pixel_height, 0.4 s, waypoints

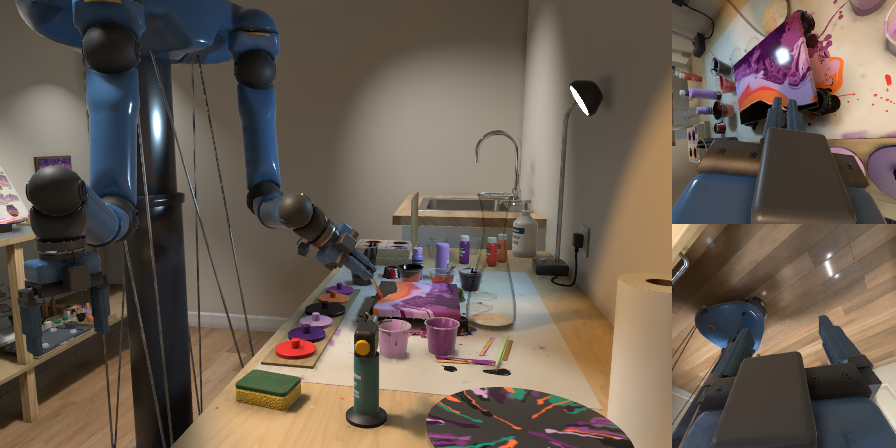R -413 294 791, 0 100 0, -58 0 -81, 94. L 71 296 1193, 71 66 22, -43 67 -61, 9. Base. Camera 426, 0 15 99, 100 1 0

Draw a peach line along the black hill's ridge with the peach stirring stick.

R069334132 L367271130498496501491 B500500500
